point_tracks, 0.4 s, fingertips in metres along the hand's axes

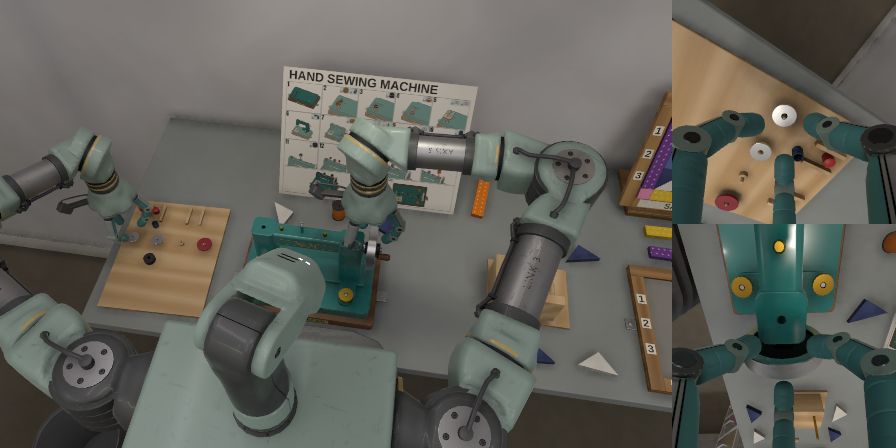R 62 21 1001, 5 57 82, 64 -65 41, 44, tips 0 -30 147, 26 15 147, -26 15 147. L -456 4 1183, -1 56 83, -81 -49 32, 37, tips 0 26 146, 23 -13 146, -23 -13 147. Base. Camera 1047, 1 -56 -83
0: (368.1, 194.4, 0.903)
1: (357.5, 245.7, 0.988)
2: (378.7, 223.2, 1.014)
3 thumb: (0.000, -0.030, 0.147)
4 index: (0.026, 0.015, 0.147)
5 middle: (-0.026, 0.015, 0.147)
10: (108.4, 191.5, 1.084)
11: (118.0, 218.7, 1.192)
12: (135.7, 231.5, 1.174)
13 thumb: (0.000, 0.026, 0.146)
14 index: (0.023, -0.013, 0.146)
15 middle: (-0.023, -0.013, 0.147)
base: (0.000, 0.000, 0.000)

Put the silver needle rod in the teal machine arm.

0: (370.4, 187.6, 0.888)
1: (361.2, 238.4, 0.975)
2: (379.4, 219.6, 0.997)
3 thumb: (0.000, -0.025, 0.147)
4 index: (0.022, 0.013, 0.147)
5 middle: (-0.021, 0.012, 0.147)
10: (108.4, 191.5, 1.084)
11: (117.9, 218.7, 1.192)
12: (135.7, 231.5, 1.174)
14 index: (0.022, -0.014, 0.146)
